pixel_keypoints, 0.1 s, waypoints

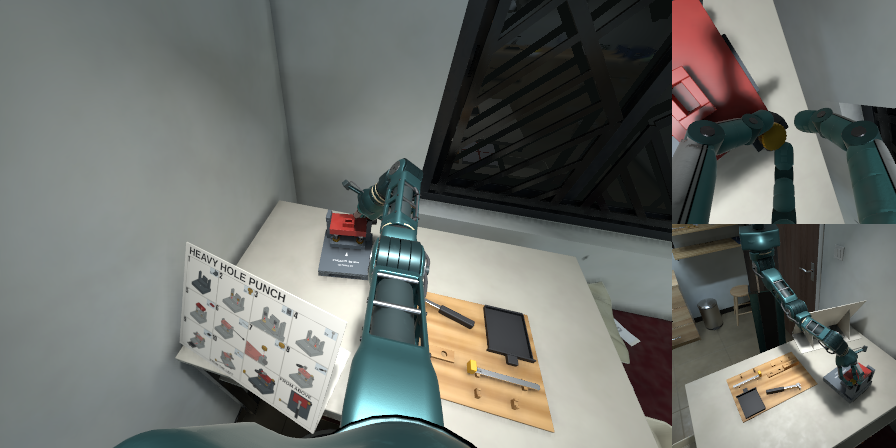R 110 -41 863, 3 18 98, 89 -45 5, 25, tips 0 -20 154, 17 10 153, -20 11 153. Base. Head 34 46. Camera 742, 0 -70 -71

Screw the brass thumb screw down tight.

R536465501528483501538476499t500506497i494496497m508495496 B500500500 E498500
